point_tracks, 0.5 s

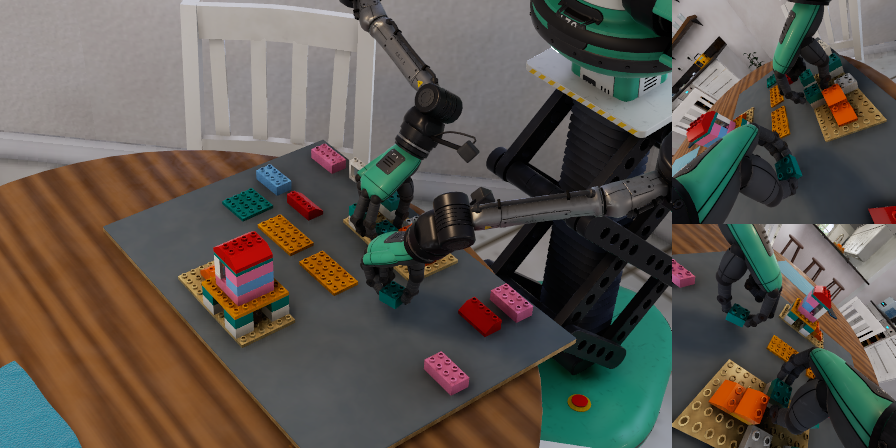R 79 7 1780, -2 79 62, -83 33 -45, 36, tips 14 21 124, 23 72 125, 6 72 124, -10 43 57, -22 42 51. L 89 100 1657, -1 79 62, 76 41 -51, 27, tips 15 -26 124, 23 -67 125, 6 -68 125, -10 -43 56, -22 -42 51. Base. Camera 1162, 1 -79 -62
0: (387.3, 166.8, 1.706)
1: (397.4, 221.3, 1.792)
2: (369.7, 232.8, 1.767)
3: (0.014, 0.021, 0.124)
4: (0.023, 0.072, 0.125)
5: (0.006, 0.072, 0.124)
6: (-0.010, 0.043, 0.057)
7: (-0.022, 0.042, 0.051)
10: (396.8, 226.9, 1.583)
11: (405.8, 295.8, 1.646)
12: (381.6, 282.3, 1.669)
13: (0.015, -0.026, 0.124)
14: (0.023, -0.067, 0.125)
15: (0.006, -0.068, 0.125)
16: (-0.010, -0.043, 0.056)
17: (-0.022, -0.042, 0.051)
base: (0.000, 0.000, 0.000)

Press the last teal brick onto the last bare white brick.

0: (359.0, 125.2, 1.734)
1: (371.3, 180.2, 1.822)
2: (341.7, 192.0, 1.794)
3: (0.015, 0.019, 0.124)
4: (0.023, 0.074, 0.125)
5: (0.006, 0.074, 0.125)
6: (-0.010, 0.041, 0.063)
7: (-0.022, 0.039, 0.057)
10: (401.1, 204.0, 1.601)
11: (407.1, 269.9, 1.669)
12: (388.4, 263.8, 1.680)
13: (0.017, -0.040, 0.121)
14: (0.022, -0.059, 0.123)
15: (0.006, -0.061, 0.123)
16: (-0.011, -0.042, 0.056)
17: (-0.021, -0.041, 0.052)
